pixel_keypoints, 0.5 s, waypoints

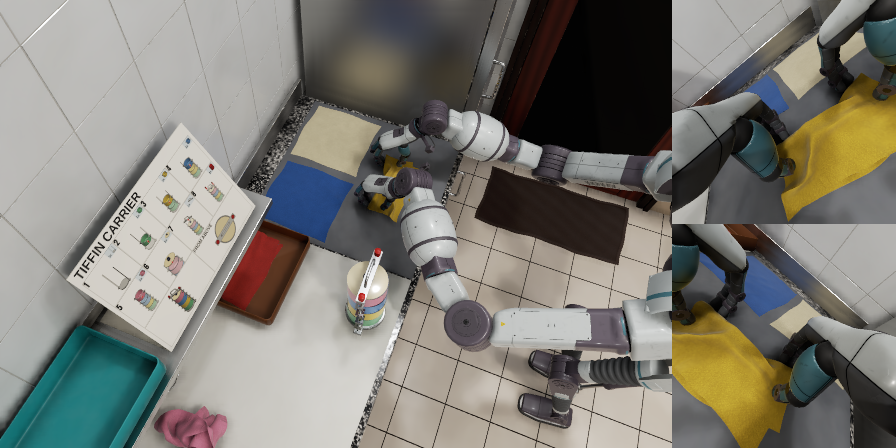R 188 -216 1874, -1 52 86, -99 -14 8, 44, tips 21 26 153, 30 90 155, 6 90 154. L 132 -72 1787, -1 51 86, 87 43 -24, 36, tips 21 -30 153, 30 -86 155, 6 -87 154. Base. Camera 1519, 0 -51 -86

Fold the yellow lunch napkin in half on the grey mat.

R555373503560408503545405502t500504500i500495500m500495500 L541436502544471503532463501t500495501i500505500m500504500 B500500500
